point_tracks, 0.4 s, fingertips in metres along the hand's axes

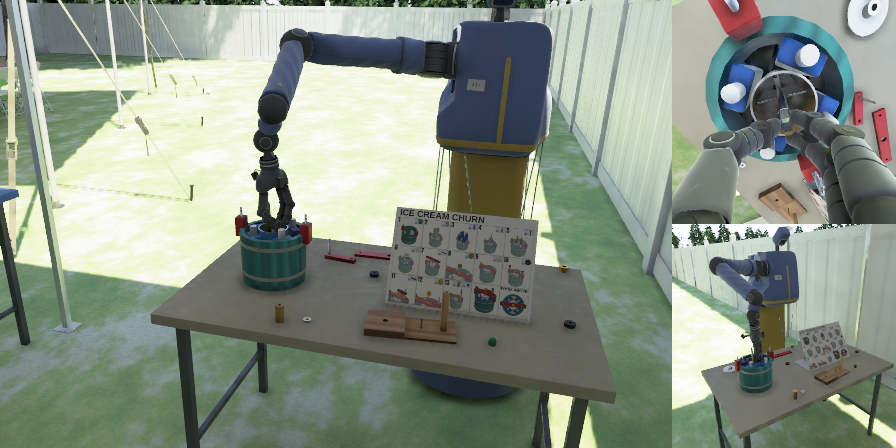R -187 -8 1791, 8 92 38, 69 -33 65, 4, tips 0 -13 176, 15 14 177, -15 13 178. Base. Camera 822, 1 -94 -35
0: (271.2, 184.5, 1.746)
1: (273.1, 221.6, 1.783)
2: (278.9, 219.1, 1.799)
3 thumb: (0.000, -0.013, 0.176)
4 index: (0.015, 0.014, 0.177)
5 middle: (-0.015, 0.013, 0.178)
base: (0.000, 0.000, 0.000)

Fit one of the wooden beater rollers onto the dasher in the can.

0: (271.2, 184.3, 1.745)
1: (273.1, 221.4, 1.783)
2: (278.8, 219.0, 1.799)
3 thumb: (0.000, -0.014, 0.176)
4 index: (0.015, 0.015, 0.178)
5 middle: (-0.015, 0.014, 0.178)
